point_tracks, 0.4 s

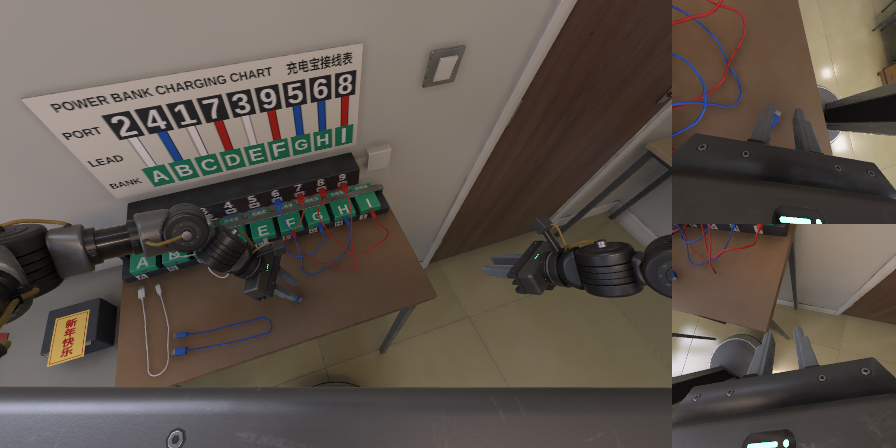R 350 92 671, -40 10 91, 73 -57 38, 27. L -104 157 728, 59 52 61, -7 79 -60, 27. Base. Head 0 56. Camera 771, 0 -56 -83
0: (549.0, 266.1, 0.562)
1: (486.8, 271.0, 0.662)
2: (498.1, 257.8, 0.680)
10: (254.1, 266.5, 0.654)
11: (290.2, 297.1, 0.714)
12: (293.3, 279.2, 0.742)
base: (0.000, 0.000, 0.000)
head: (0.001, 0.978)

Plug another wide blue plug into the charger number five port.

0: (549.0, 266.0, 0.562)
1: (486.9, 270.9, 0.662)
2: (498.1, 257.8, 0.680)
10: (253.5, 265.5, 0.692)
11: (285.1, 298.1, 0.747)
12: (291.8, 281.1, 0.772)
